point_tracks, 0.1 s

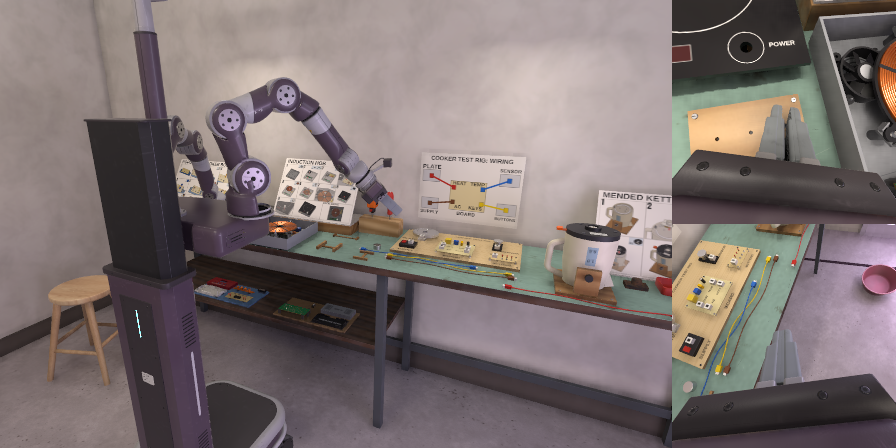R 192 -44 1241, 72 66 21, 1 29 -96, 0. L -441 -8 1845, 47 59 66, 70 21 -69, 8. Base. Camera 575, -1 -96 -29
0: (368.9, 183.3, 1.216)
1: (395.0, 208.3, 1.251)
2: (396.0, 209.9, 1.231)
10: (224.7, 205.4, 1.766)
11: (242.9, 221.9, 1.836)
12: (239.7, 220.7, 1.855)
base: (0.000, 0.000, 0.000)

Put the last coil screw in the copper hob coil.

0: (368.9, 183.3, 1.216)
1: (395.1, 208.3, 1.250)
2: (396.1, 209.9, 1.231)
10: (224.3, 197.7, 1.755)
11: (242.2, 214.4, 1.827)
12: (239.9, 213.6, 1.840)
